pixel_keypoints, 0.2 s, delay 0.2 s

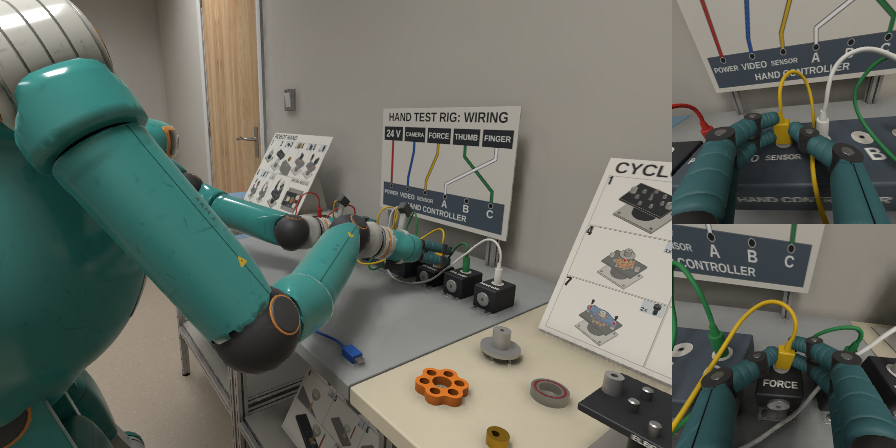R 206 64 848, 79 19 58, 59 4 -81, 9, tips 0 -13 143, 12 12 146, -12 14 146. L 93 13 1001, 78 -2 62, 59 37 -72, 9, tips 0 12 145, 12 -13 146, -12 -15 147. Base. Camera 1126, 1 -97 -25

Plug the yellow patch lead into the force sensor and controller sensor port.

R559532500596545496604547505t500514494i500488495m500486494 L499509501540509504536504498t500484492i500513495m500515494 B500500500
